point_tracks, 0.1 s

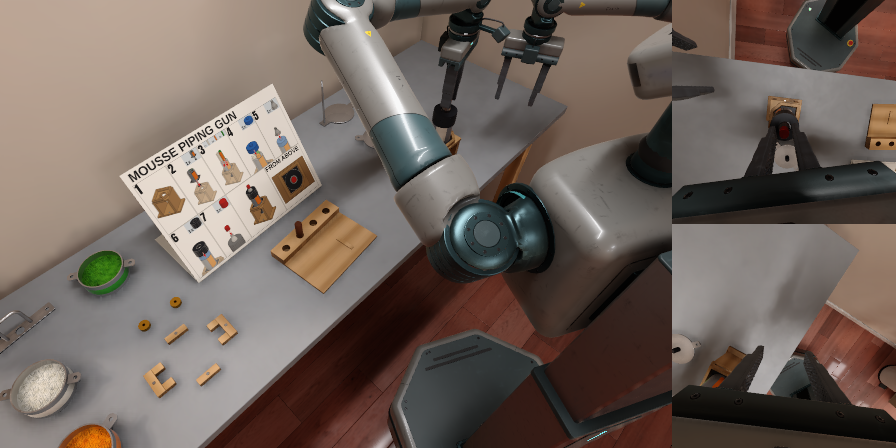R 475 -338 1141, 3 61 79, 92 30 -26, 74. L 283 -314 1077, 3 62 79, -50 69 -52, 28. Base. Camera 888, -3 -61 -79
0: (528.6, 54.0, 1.046)
1: (495.9, 91.9, 1.153)
2: (532.3, 99.6, 1.128)
10: (457.4, 53.1, 0.982)
11: (444.3, 102.8, 1.064)
12: (451.3, 92.5, 1.089)
base: (0.000, 0.000, 0.000)

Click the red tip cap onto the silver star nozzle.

0: (528.5, 54.0, 1.046)
1: (495.9, 91.9, 1.153)
2: (532.3, 99.5, 1.128)
10: (457.7, 47.9, 0.972)
11: (444.7, 98.4, 1.054)
12: (451.8, 88.0, 1.079)
